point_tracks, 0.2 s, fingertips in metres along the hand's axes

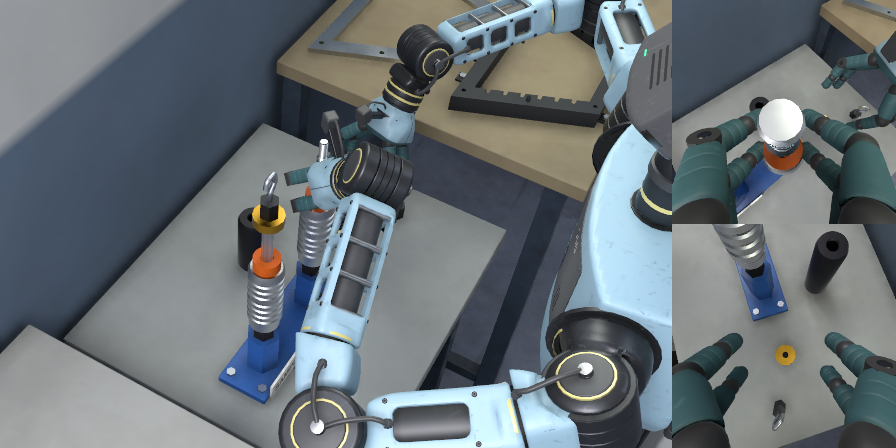R 38 -75 1471, -43 81 39, -70 -57 43, 75, tips 19 -46 131, 19 46 131, -19 45 131, -19 -45 131. L -26 -55 1307, -34 0 94, 91 -25 33, 27, tips 19 22 131, 19 -22 131, -19 -24 131, -19 22 131. Base. Camera 1897, 8 -66 -74
0: (393.6, 110.1, 1.424)
1: (380.8, 192.4, 1.450)
2: (338.3, 159.2, 1.491)
3 thumb: (0.019, -0.046, 0.131)
4 index: (0.019, 0.046, 0.131)
5 middle: (-0.019, 0.045, 0.131)
6 ring: (-0.019, -0.045, 0.131)
10: (346.2, 179.8, 1.194)
11: (331.6, 179.8, 1.314)
12: (300.6, 187.8, 1.299)
13 thumb: (0.019, 0.022, 0.131)
14 index: (0.019, -0.022, 0.131)
15 middle: (-0.019, -0.024, 0.131)
16 ring: (-0.019, 0.022, 0.131)
base: (0.000, 0.000, 0.000)

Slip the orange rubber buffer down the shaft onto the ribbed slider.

0: (392.9, 110.0, 1.424)
1: (375.1, 188.4, 1.455)
2: (342.6, 162.9, 1.487)
3 thumb: (0.019, -0.033, 0.131)
4 index: (0.019, 0.034, 0.131)
5 middle: (-0.019, 0.034, 0.131)
6 ring: (-0.019, -0.033, 0.131)
10: (345.2, 180.3, 1.195)
11: (339.1, 178.5, 1.320)
12: (291.6, 191.0, 1.296)
13 thumb: (0.019, 0.035, 0.131)
14 index: (0.019, -0.035, 0.131)
15 middle: (-0.019, -0.021, 0.129)
16 ring: (-0.019, 0.023, 0.129)
